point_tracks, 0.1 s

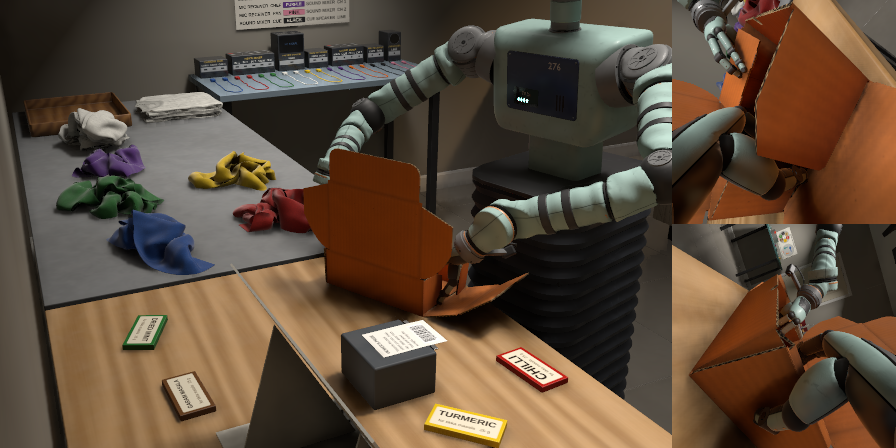R 56 51 1599, -5 98 -19, 65 -12 -75, 60, tips 12 10 104, 18 85 106, 3 81 105. L 188 141 1458, -25 96 14, 75 29 -60, 0, tips 15 -24 104, 17 -35 103, 4 -34 102. Base. Camera 686, -2 -93 -37
0: (363.5, 192.3, 1.622)
1: (348.9, 248.8, 1.629)
2: (374.4, 245.3, 1.568)
3: (0.012, 0.010, 0.104)
4: (0.018, 0.085, 0.106)
5: (0.003, 0.081, 0.105)
10: (448.7, 236.6, 1.441)
11: (436.0, 297.4, 1.452)
12: (427.5, 293.8, 1.464)
13: (0.015, -0.024, 0.104)
14: (0.017, -0.035, 0.103)
15: (0.004, -0.034, 0.102)
base: (0.000, 0.000, 0.000)

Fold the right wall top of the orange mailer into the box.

0: (362.7, 194.0, 1.622)
1: (350.7, 250.1, 1.623)
2: (370.6, 247.4, 1.576)
3: (0.014, 0.016, 0.103)
4: (0.017, 0.082, 0.106)
5: (0.003, 0.079, 0.105)
10: (448.6, 237.4, 1.441)
11: (435.9, 298.1, 1.453)
12: (427.4, 294.6, 1.464)
13: (0.020, -0.050, 0.094)
14: (0.015, -0.022, 0.096)
15: (0.005, -0.024, 0.095)
